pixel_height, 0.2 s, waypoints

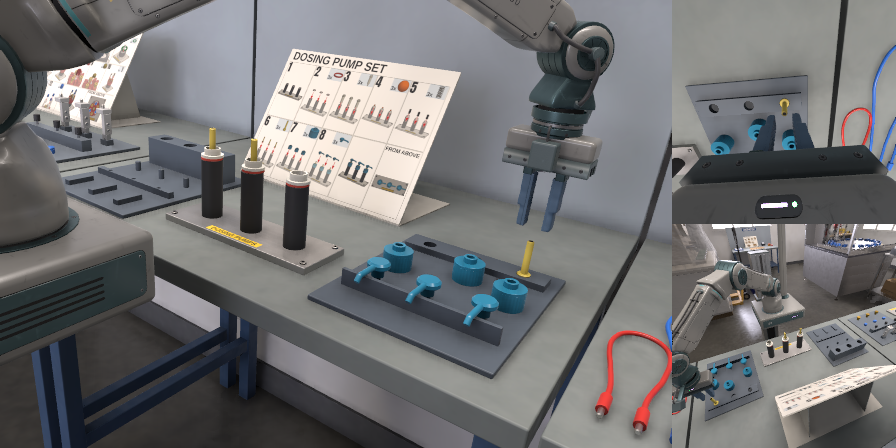R 297 243 712, -1 100 0, 82 0 -58, 24. Base. Camera 339, 3 36 93, 100 -8 0

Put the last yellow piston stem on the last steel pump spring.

R532235071499501499500 B500500500
